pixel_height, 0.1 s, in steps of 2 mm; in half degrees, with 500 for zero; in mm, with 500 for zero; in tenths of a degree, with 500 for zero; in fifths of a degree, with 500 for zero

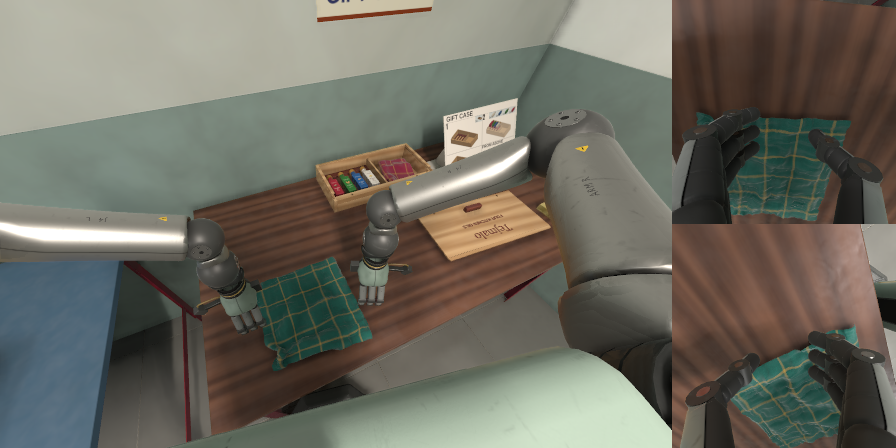R 93 655 308, -1 100 -1, -2 -1 -100, 56, tips 0 -38 145, 23 36 146, 0 36 147, -23 36 146. L -231 658 240, 1 100 -1, -41 1 91, 56, tips 0 38 145, 23 -36 146, 0 -36 147, -23 -36 147. Base. Head -12 50. Camera 1535, 0 77 64, 100 0 0

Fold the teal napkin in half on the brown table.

R368277442501479500501t500500499i500500500m500500500r500500500 L246302440501520500499t500500499i500500500m500500500r500499500 B500500500
